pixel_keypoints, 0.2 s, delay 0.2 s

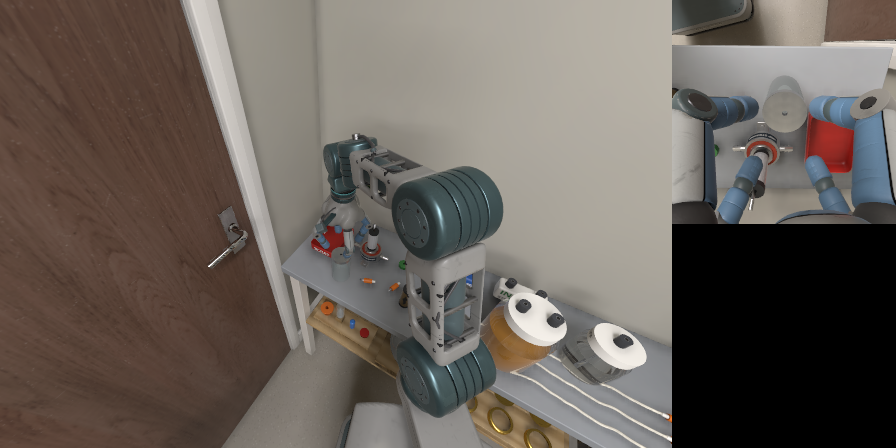R 18 45 745, 1 70 71, -24 -69 68, 72, tips 0 -46 157, 46 0 157, 0 45 157, -45 0 157. Base. Camera 722, 0 -71 -71

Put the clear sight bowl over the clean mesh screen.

R505484517509551512500511518t500499500i500500500m500500500r500500500 B500500500
